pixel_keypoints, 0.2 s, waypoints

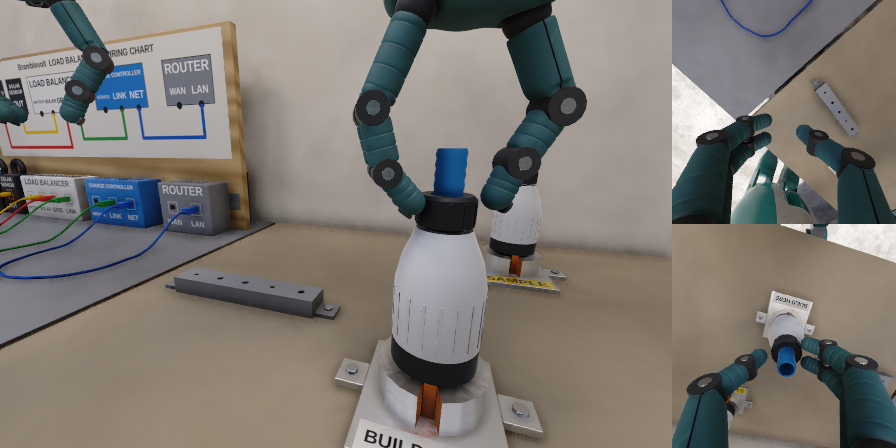R 69 -23 176, 0 97 25, -100 0 3, 36, tips 0 -27 145, 12 26 147, -12 26 146. L -264 -106 262, 1 97 24, 89 -12 44, 26, tips 0 22 145, 12 -21 147, -12 -21 147. Base. Head 6 14. Camera 1022, 0 -97 -25

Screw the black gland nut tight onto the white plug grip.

R633113513641440572578447437t500500500i500500500m500500500 L167110502t500500500i500500500m500500500 B500500500
